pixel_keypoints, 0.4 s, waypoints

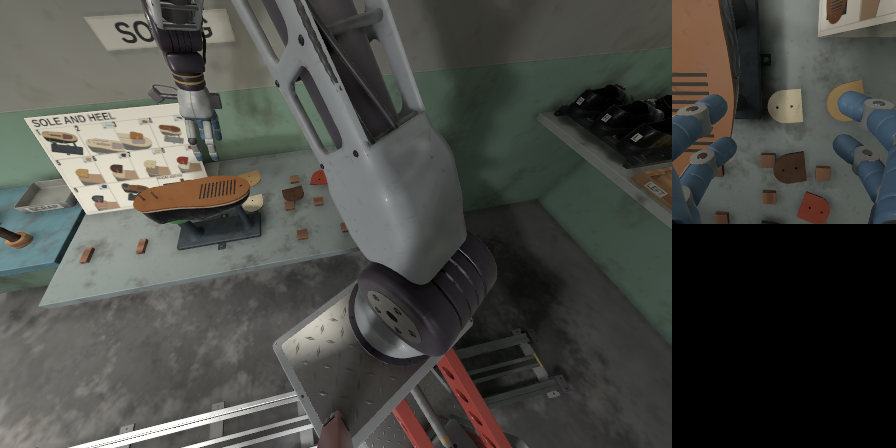R -348 -217 615, -17 62 76, -23 -78 59, 79, tips 18 -48 146, 18 47 147, -18 47 147, -18 -47 147. Base. Camera 644, 0 -56 -83

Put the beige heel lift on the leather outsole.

R400322686396390642396369628t500501500i500497500m500497500r500503500 B500500500
